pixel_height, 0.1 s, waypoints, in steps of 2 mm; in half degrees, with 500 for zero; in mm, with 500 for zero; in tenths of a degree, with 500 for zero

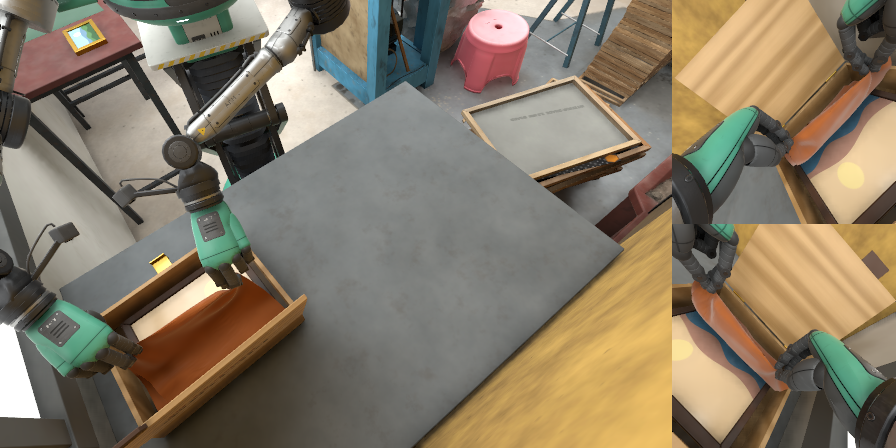R -368 595 112, 13 99 -9, 83 -16 -54, 0, tips 15 43 124, 22 55 125, 5 51 125, -10 43 56, -22 41 51. L -218 592 231, 6 98 -17, -38 18 91, 0, tips 16 -50 121, 22 -54 126, 5 -49 124, -10 -43 56, -22 -42 51. Base. Camera 1537, -5 87 49, 100 6 0

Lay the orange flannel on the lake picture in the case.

R128343466502500502501t505537478i497481491m499483489r500500500l500500500 L227273467503500500500t504472481i496520490m499515490r500500500l500500500 B500500500
